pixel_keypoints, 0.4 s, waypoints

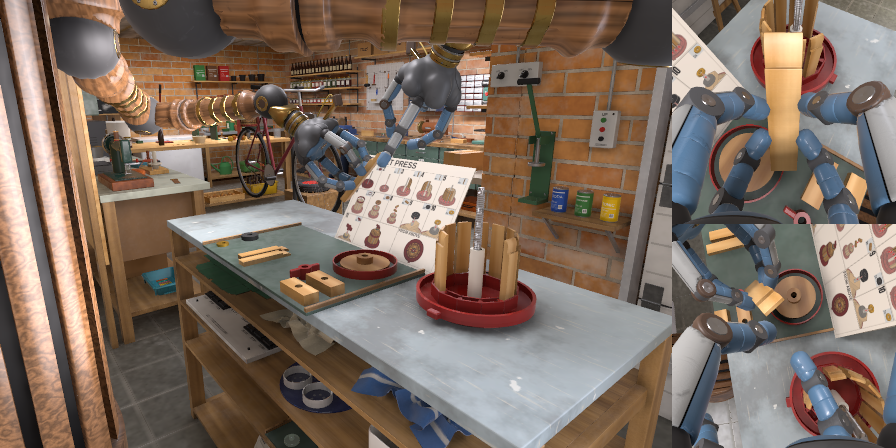R 144 -189 956, -31 66 69, 85 51 -10, 28, tips 0 -24 179, 142 0 161, 0 24 179, -141 0 162. L 50 -112 1045, 74 66 -14, 11 -33 -94, 39, tips 0 31 177, 28 -4 176, 4 -28 176, -28 3 177. Base. Camera 439, -2 -96 -27

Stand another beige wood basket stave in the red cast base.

R577305534544363534558379532t500500500i504500497m500501500r495500495 L483379498522419503519431490t500491496i489513495m487511494r514488493 B500500500
